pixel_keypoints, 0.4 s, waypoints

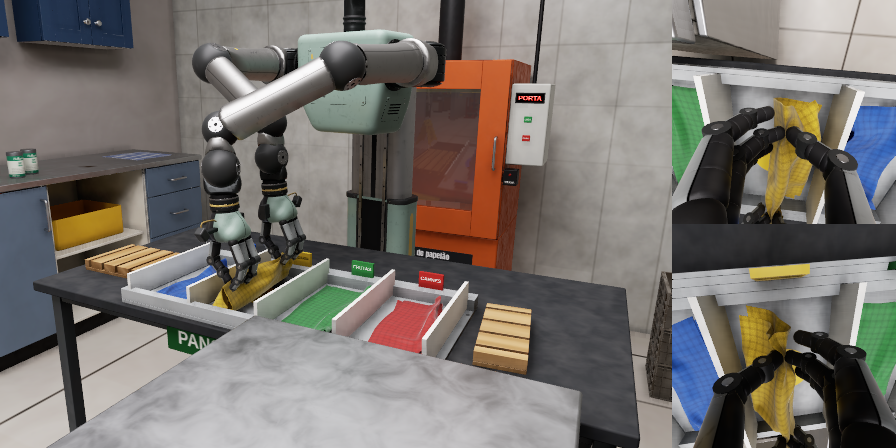R -131 74 1255, 7 97 21, 89 3 -45, 0, tips 0 -10 144, 23 20 147, 0 8 144, -23 20 147. L -219 115 1103, 5 97 22, -89 -5 45, 0, tips 0 11 143, 23 -20 147, 0 -6 144, -23 -20 146. Base. Camera 460, 1 -97 -25

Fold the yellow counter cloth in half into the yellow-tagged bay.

R442483501447557497454557497t500512495i500500500m500482491r500500500 L393510500396593499406594496t500488494i500500500m500518490r500500500 B500501500
